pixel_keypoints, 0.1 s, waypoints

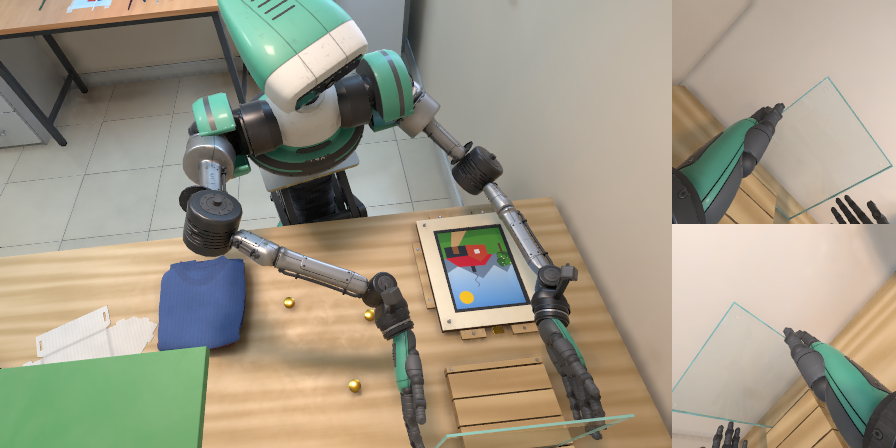R 200 290 685, 88 44 -19, -48 83 -29, 30, tips 55 104 74, 27 143 97, 5 154 102, -18 145 97, -40 123 85. L 345 281 704, -77 55 -32, -63 -60 49, 28, tips 56 -104 74, 27 -143 97, 4 -151 106, -18 -144 98, -40 -123 85. Base. Camera 922, -6 -56 -82

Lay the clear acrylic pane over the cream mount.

R559716487631748488617795486t500500500i500499500m500500500r500500500l500501499 L740688486686741486711775486t501501501i500500500m500497496r500500500 B500501500
